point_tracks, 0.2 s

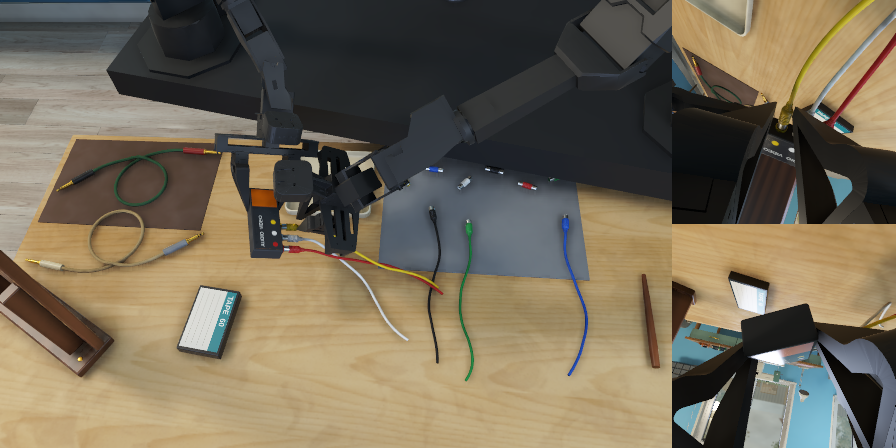R -111 -29 867, -8 98 19, 94 2 34, 43. L -52 -3 856, -58 32 75, 8 94 -34, 16. Camera 824, -8 -55 -83
0: (266.9, 123.8, 0.844)
1: (241.2, 203.3, 0.856)
2: (282.3, 204.5, 0.878)
10: (348.0, 192.1, 0.766)
11: (301.0, 232.0, 0.850)
12: (299.7, 209.7, 0.862)

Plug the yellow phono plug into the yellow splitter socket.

0: (267.5, 125.8, 0.844)
1: (241.9, 204.7, 0.859)
2: (280.6, 206.4, 0.877)
10: (366.7, 184.3, 0.757)
11: (318.4, 227.3, 0.841)
12: (316.4, 201.0, 0.855)
